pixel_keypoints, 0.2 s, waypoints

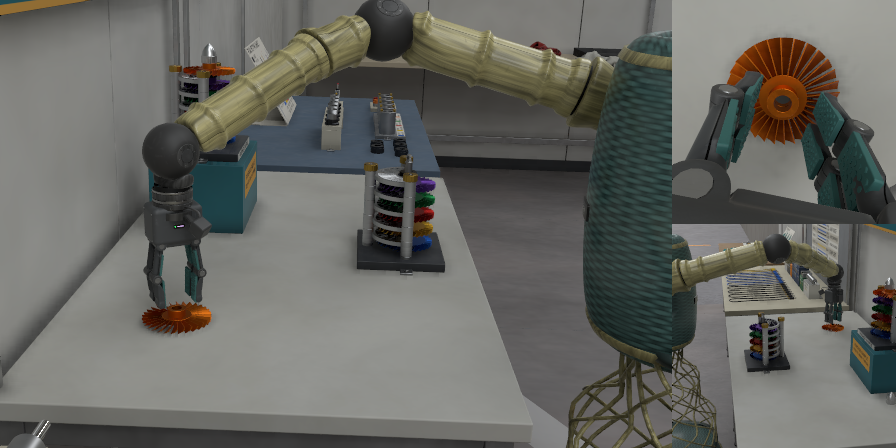R -259 107 1383, -3 95 31, -88 12 -46, 47. Base. Camera 579, 3 -95 -30

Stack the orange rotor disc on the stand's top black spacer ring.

R338498501 B500500500
